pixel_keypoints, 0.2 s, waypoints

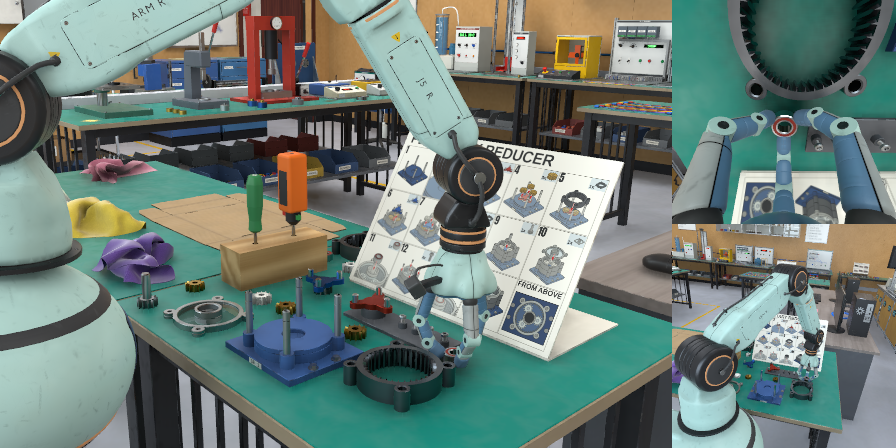R 164 174 963, -1 96 27, -19 -27 94, 25, tips 0 -20 146, 18 11 146, -18 10 146. Base. Camera 452, 0 -96 -27

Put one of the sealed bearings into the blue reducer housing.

R620536493619668501611655486t500519490i476486486m524486486 B500500500
